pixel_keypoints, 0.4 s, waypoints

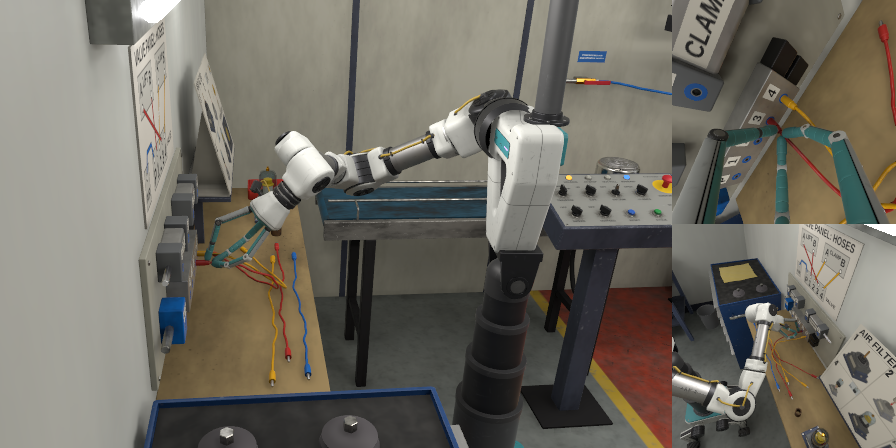R -264 83 1405, -73 66 18, 66 63 40, 7, tips 0 -18 199, 6 0 196, -6 0 196. Base. Camera 1656, 4 -91 -41

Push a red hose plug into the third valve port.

R418501500374547499386562501t500500500i504505502m495507503 B499500500
